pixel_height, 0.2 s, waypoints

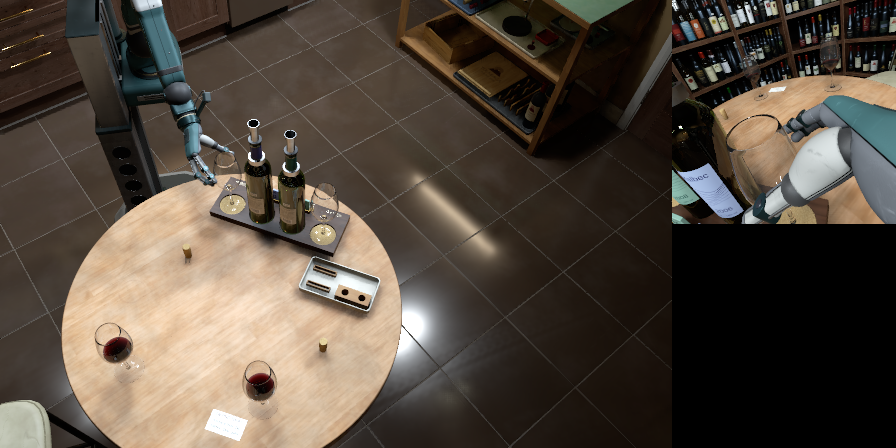R -263 1270 1091, 77 57 -29, -35 0 -94, 94, tips 15 -8 124, 21 101 125, 4 101 126. Base. Camera 1451, 4 81 58, 100 -4 0

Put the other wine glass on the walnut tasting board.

R211154220501503502499t500500500i500499500m500500500
